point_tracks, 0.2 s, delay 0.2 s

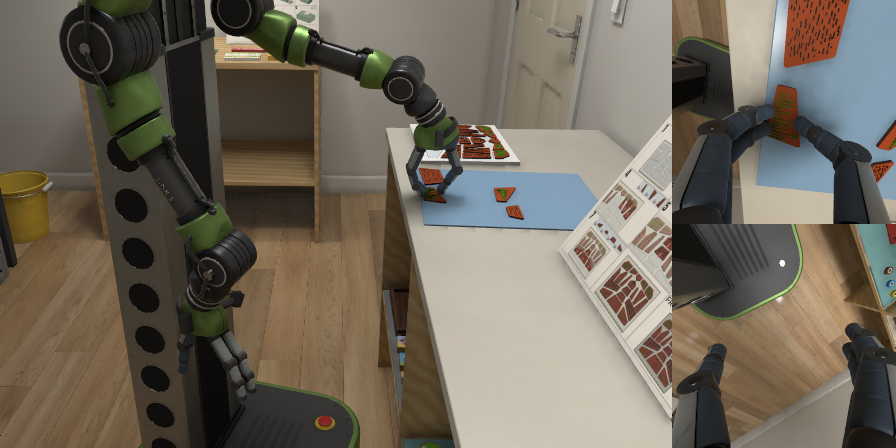R -207 256 1073, 8 94 32, 82 12 -56, 126, tips 0 -75 146, 12 74 147, -12 74 147. L 200 -76 1331, -1 90 43, 100 0 2, 22, tips 0 19 144, 12 -18 146, -12 -21 146. Base. Camera 1347, 1 -90 -43
0: (201.5, 311.1, 1.034)
1: (182.1, 364.7, 1.114)
2: (244.3, 386.9, 1.032)
3: (0.000, -0.075, 0.146)
4: (0.012, 0.074, 0.147)
5: (-0.012, 0.074, 0.147)
10: (435.5, 130.9, 1.279)
11: (441.1, 186.4, 1.331)
12: (421.1, 186.4, 1.330)
13: (0.000, 0.019, 0.144)
14: (0.012, -0.018, 0.146)
15: (-0.012, -0.021, 0.146)
base: (0.000, 0.000, 0.000)

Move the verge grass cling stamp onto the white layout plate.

0: (201.6, 311.1, 1.034)
1: (182.1, 364.6, 1.114)
2: (244.3, 386.9, 1.032)
10: (435.7, 128.8, 1.277)
11: (437.1, 184.5, 1.329)
12: (425.4, 184.5, 1.328)
13: (0.000, 0.014, 0.143)
14: (0.012, -0.014, 0.145)
15: (-0.012, -0.015, 0.145)
